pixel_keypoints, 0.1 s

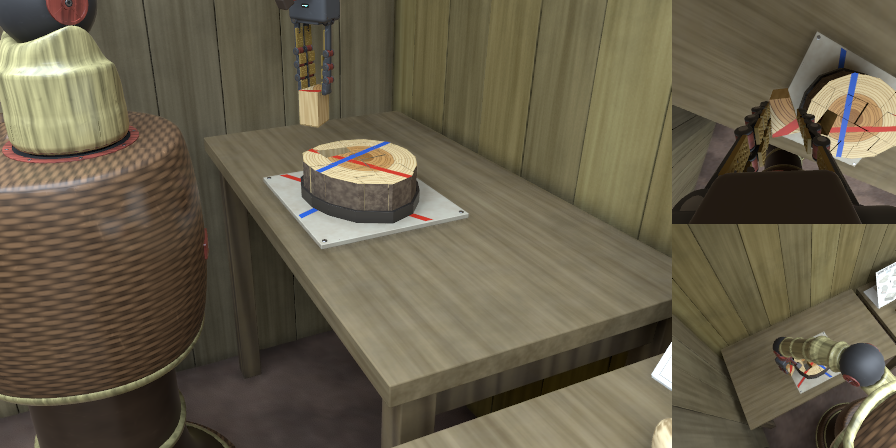R -39 -285 1262, 2 89 45, 78 27 -56, 37. Base. Camera 497, -1 -90 -44

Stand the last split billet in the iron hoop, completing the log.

R487201463482293467494301459 B500500500
